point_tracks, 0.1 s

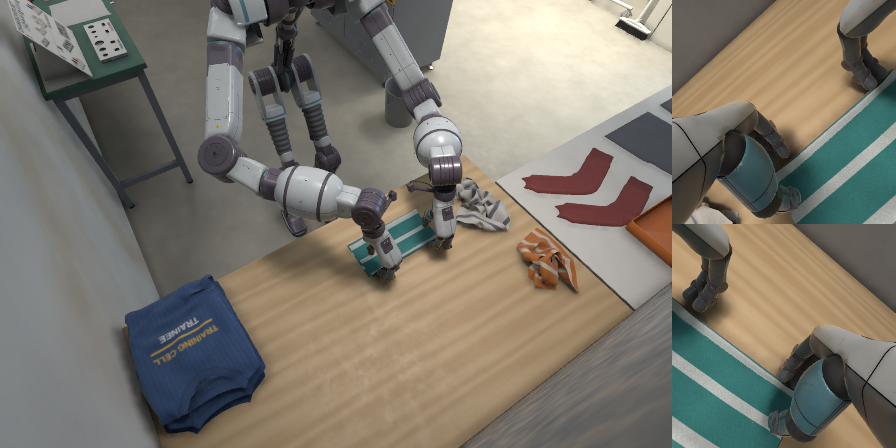R 132 113 1284, -18 33 92, 59 79 -17, 45, tips 21 25 153, 30 91 154, 6 91 154. L 307 29 1338, -10 31 95, -36 -90 25, 45, tips 22 -25 153, 30 -91 155, 6 -90 155. Base. Camera 1971, 0 -56 -83
0: (389.2, 248.5, 1.173)
1: (371.2, 250.7, 1.290)
2: (383.8, 267.7, 1.279)
3: (0.021, 0.025, 0.153)
4: (0.030, 0.091, 0.154)
5: (0.006, 0.091, 0.154)
10: (442.5, 220.5, 1.225)
11: (425.4, 223.1, 1.347)
12: (433.9, 241.2, 1.330)
13: (0.022, -0.025, 0.153)
14: (0.030, -0.091, 0.155)
15: (0.006, -0.090, 0.155)
base: (0.000, 0.000, 0.000)

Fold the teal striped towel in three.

0: (388.7, 248.2, 1.171)
1: (372.5, 253.7, 1.288)
2: (385.7, 270.2, 1.271)
4: (0.030, 0.091, 0.155)
5: (0.006, 0.091, 0.155)
10: (443.3, 219.8, 1.224)
11: (427.0, 225.6, 1.345)
12: (436.0, 243.3, 1.323)
13: (0.022, -0.024, 0.153)
14: (0.030, -0.091, 0.154)
